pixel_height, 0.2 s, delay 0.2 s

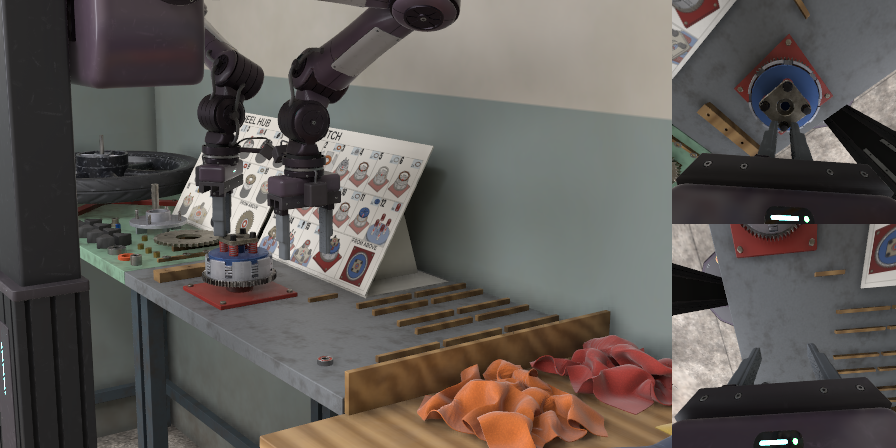R -51 377 1564, 0 100 1, 84 0 55, 66. L -208 386 1763, -2 100 -1, -22 -1 -98, 17. Base. Camera 508, 0 21 98, 100 0 0

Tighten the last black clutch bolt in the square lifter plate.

R304248131 L221227122500500500485 B500500500
